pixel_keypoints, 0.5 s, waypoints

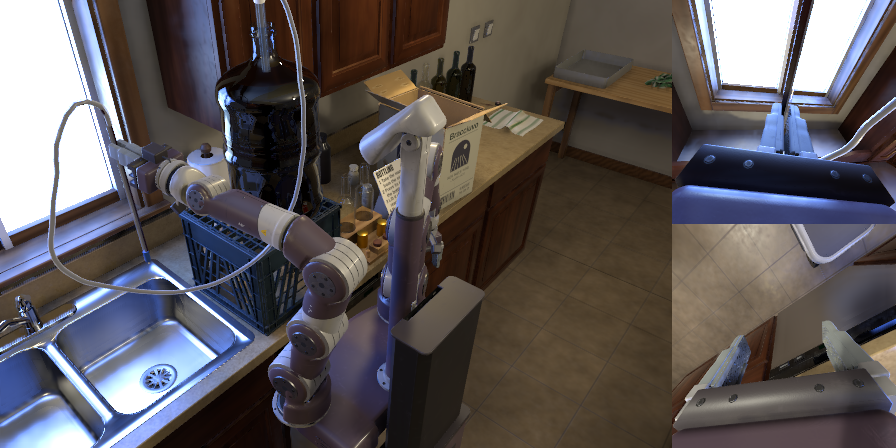R 260 131 1613, 1 82 57, -91 24 -33, 94. L -422 -145 1030, -86 -41 31, -50 51 -70, 9. Base. Camera 2012, -1 -82 -57

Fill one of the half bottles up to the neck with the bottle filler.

R588515500 L331422499282391503289385497 B428372498
